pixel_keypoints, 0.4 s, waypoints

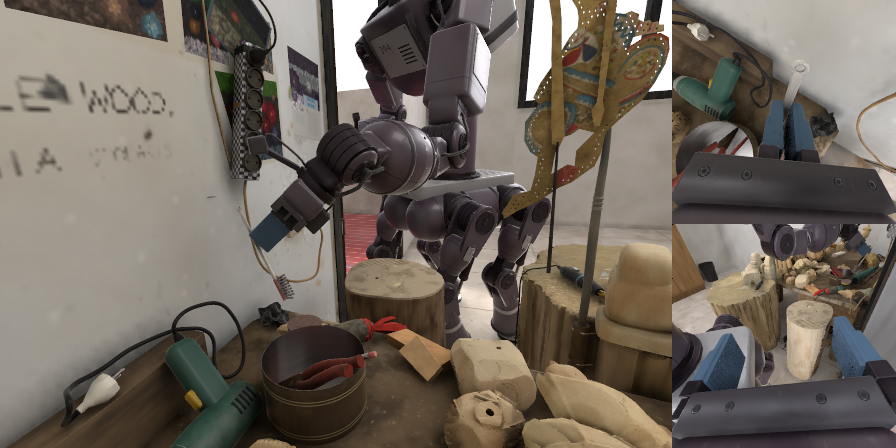R 107 -265 1197, 24 31 -92, -97 2 -25, 94. L -107 19 523, -71 69 13, -2 -21 98, 6. Camera 342, -6 -96 -26

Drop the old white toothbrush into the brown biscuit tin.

R519379500 L484445429445564365448567373
